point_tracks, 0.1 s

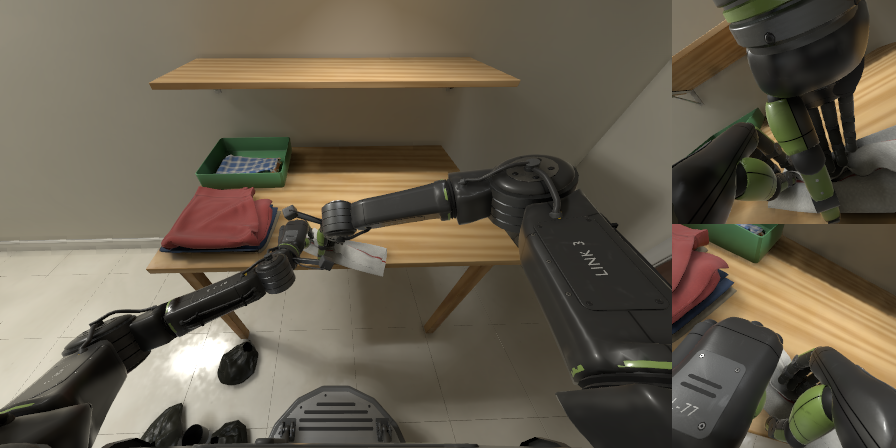R -40 70 644, -22 75 62, 10 -62 78, 42, tips 15 18 125, 21 75 125, 4 75 125, -12 75 122, -27 78 109. L -83 45 670, 14 24 96, 3 97 -24, 0, tips 16 -43 125, 24 -54 127, 3 -45 125, -13 -47 122, -28 -49 110. Base. Head 0 46. Camera 533, 0 -70 -72
0: (329.5, 215.1, 0.569)
1: (319.4, 255.2, 0.620)
2: (322.7, 240.0, 0.668)
3: (0.015, 0.018, 0.125)
4: (0.021, 0.075, 0.125)
5: (0.004, 0.075, 0.125)
6: (-0.012, 0.075, 0.122)
7: (-0.027, 0.078, 0.109)
10: (294.7, 229.7, 0.554)
11: (307.4, 241.4, 0.667)
12: (307.4, 234.8, 0.672)
13: (0.016, -0.043, 0.125)
14: (0.024, -0.054, 0.127)
15: (0.003, -0.045, 0.125)
16: (-0.013, -0.047, 0.122)
17: (-0.028, -0.049, 0.110)
base: (0.000, 0.000, 0.000)
head: (-0.001, 0.800)

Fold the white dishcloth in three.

0: (329.5, 216.1, 0.571)
1: (319.2, 256.3, 0.620)
2: (322.5, 241.0, 0.669)
3: (0.015, 0.018, 0.124)
5: (0.003, 0.076, 0.126)
6: (-0.013, 0.076, 0.121)
10: (295.2, 228.1, 0.558)
11: (307.7, 240.0, 0.671)
12: (307.7, 233.5, 0.676)
13: (0.019, -0.072, 0.110)
14: (0.019, -0.036, 0.119)
15: (0.005, -0.039, 0.121)
16: (-0.013, -0.048, 0.121)
17: (-0.028, -0.049, 0.109)
